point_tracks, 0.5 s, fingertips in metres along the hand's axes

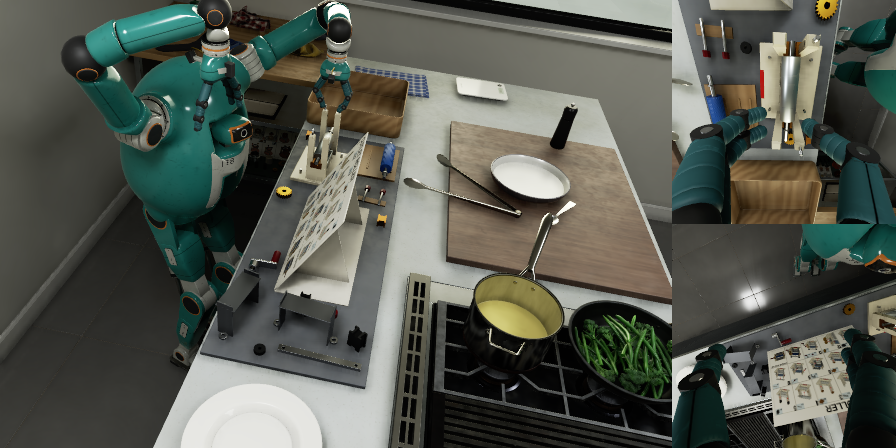R -279 -264 1367, -10 78 62, 45 -52 72, 126, tips 0 -75 146, 12 74 147, -12 74 147. L -13 -369 1797, -10 78 62, -97 -21 11, 38, tips 0 28 145, 12 -27 147, -12 -27 147. Base. Camera 1078, 10 -78 -62
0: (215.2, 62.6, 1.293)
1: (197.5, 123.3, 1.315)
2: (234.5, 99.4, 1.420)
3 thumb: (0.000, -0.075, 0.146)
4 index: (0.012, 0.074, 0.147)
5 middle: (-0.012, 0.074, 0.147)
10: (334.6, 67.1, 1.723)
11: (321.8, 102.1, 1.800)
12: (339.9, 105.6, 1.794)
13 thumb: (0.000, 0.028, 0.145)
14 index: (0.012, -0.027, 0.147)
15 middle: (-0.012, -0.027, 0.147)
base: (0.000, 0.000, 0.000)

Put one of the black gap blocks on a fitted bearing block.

0: (215.3, 62.7, 1.293)
1: (197.6, 123.4, 1.315)
2: (234.5, 99.5, 1.420)
10: (336.1, 64.8, 1.716)
11: (323.4, 100.1, 1.793)
12: (341.1, 103.5, 1.787)
13 thumb: (0.000, 0.027, 0.145)
15 middle: (-0.012, -0.026, 0.146)
